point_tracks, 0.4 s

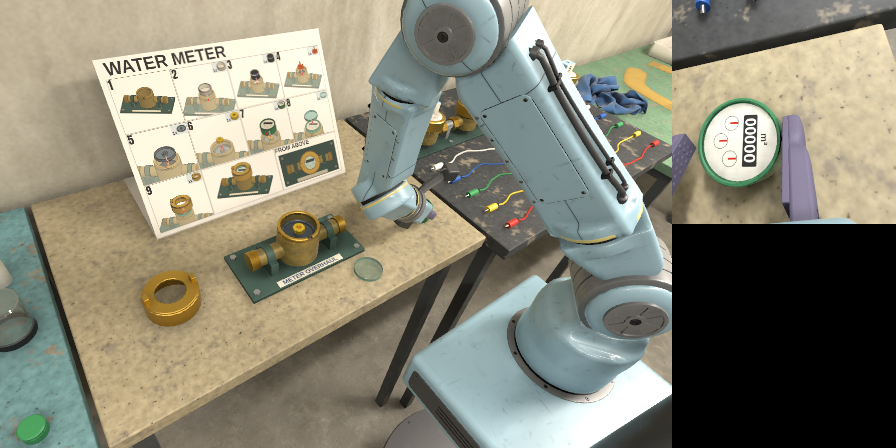R 185 -22 843, 57 16 80, 58 62 -53, 67. Camera 579, 11 -71 -69
0: (400.8, 199.7, 0.747)
1: (413.0, 199.0, 0.867)
2: (443.4, 225.4, 0.820)

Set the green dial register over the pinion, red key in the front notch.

0: (401.1, 200.1, 0.748)
1: (415.1, 201.0, 0.865)
2: (441.4, 223.8, 0.824)
